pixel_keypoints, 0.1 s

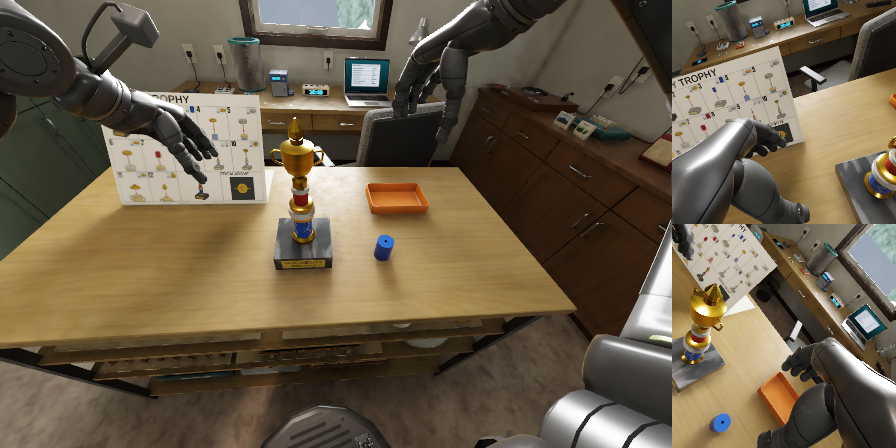R 130 -159 345, -5 70 71, -46 -65 61, 80, tips 15 0 125, 21 94 126, 4 96 125, -12 95 122, -28 96 107. L -237 -110 403, 32 64 70, 21 67 -71, 77, tips 15 -4 125, 21 -94 126, 4 -97 125, -12 -97 122, -28 -98 105. Base. Camera 469, 5 -70 -71

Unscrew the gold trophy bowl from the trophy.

R569158466561338510534317443t502536497i499482500m500488499r500499500l500500500 L314315529373429501387389516t500506499i500497500m500500500r500500500l501501501 B500500500
